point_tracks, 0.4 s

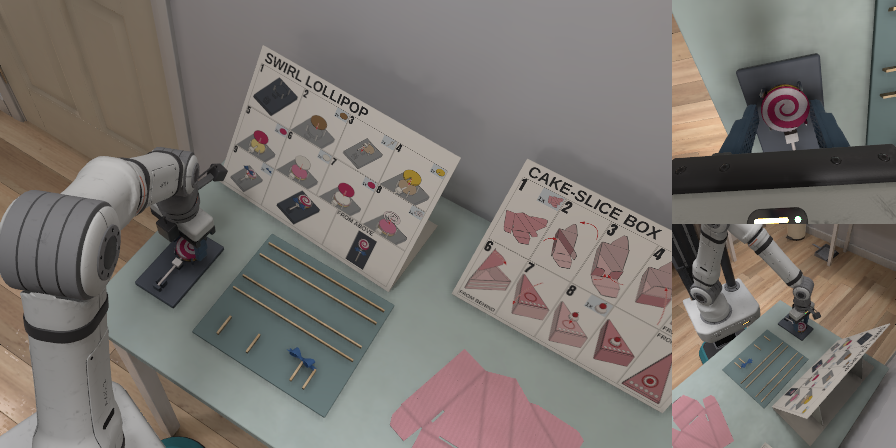R -275 37 1161, -9 53 84, 79 55 -27, 54. Camera 1053, 9 -54 -84
0: (179.4, 207.3, 1.060)
1: (173.2, 232.1, 1.171)
2: (201.9, 254.2, 1.151)

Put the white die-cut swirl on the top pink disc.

0: (179.6, 205.4, 1.056)
1: (173.3, 230.4, 1.167)
2: (202.1, 252.6, 1.147)
